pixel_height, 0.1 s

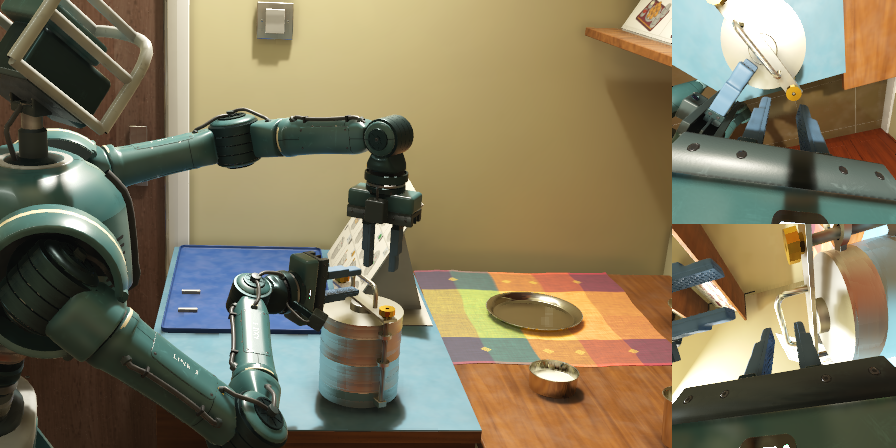R 54 581 1490, 78 8 62, -7 100 -3, 26. L 99 527 1447, 0 100 0, 91 0 -42, 33. Base. Camera 797, 1 31 95, 100 -5 0

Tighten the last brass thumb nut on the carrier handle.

R343281216 L358241289500500500500 B500500500
